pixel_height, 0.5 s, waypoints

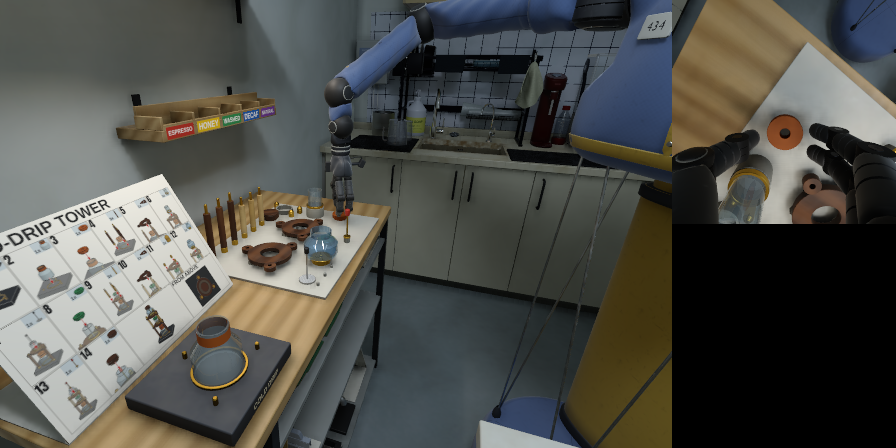R 18 436 1141, 0 100 0, 24 0 -97, 63, tips 0 -43 177, 15 42 178, -15 42 178. Base. Camera 492, 0 40 91, 100 -1 0

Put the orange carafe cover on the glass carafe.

R339211032500500500482t500510500i500491500m500491500 B500500500
